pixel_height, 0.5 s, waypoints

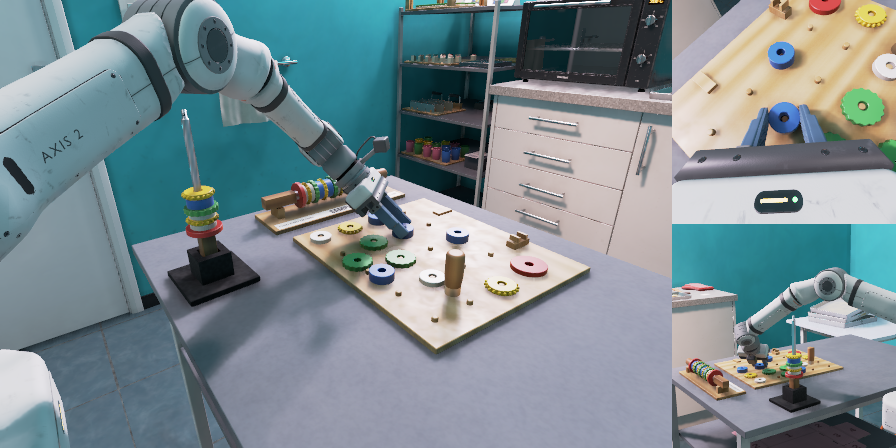R 117 360 766, 69 71 -18, -25 1 -97, 40. Base. Camera 389, -2 42 91, 100 4 0

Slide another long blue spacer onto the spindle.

R385189110500504500491 B500500500
